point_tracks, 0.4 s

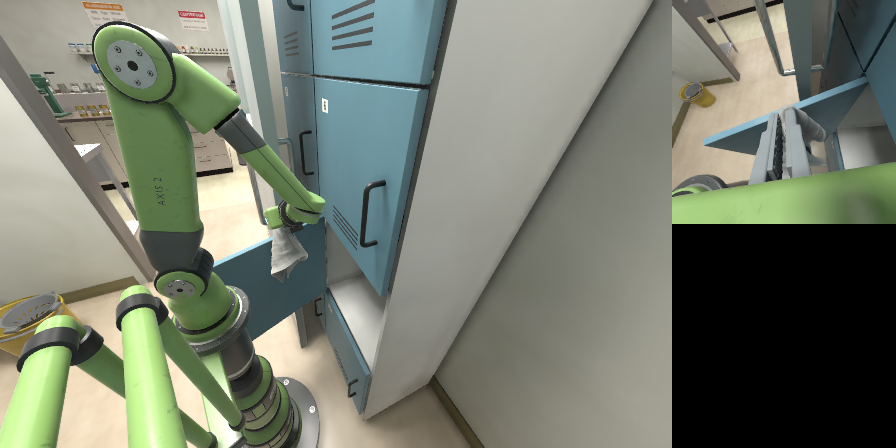R -156 -17 627, -43 7 90, 85 -30 43, 7. Camera 1403, 0 -82 -58
0: (290.0, 212.2, 0.519)
1: (274.7, 218.4, 0.622)
2: (283.8, 215.7, 0.633)

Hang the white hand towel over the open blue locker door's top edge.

0: (279.9, 200.8, 0.569)
1: (263.0, 210.1, 0.663)
2: (270.8, 207.3, 0.676)
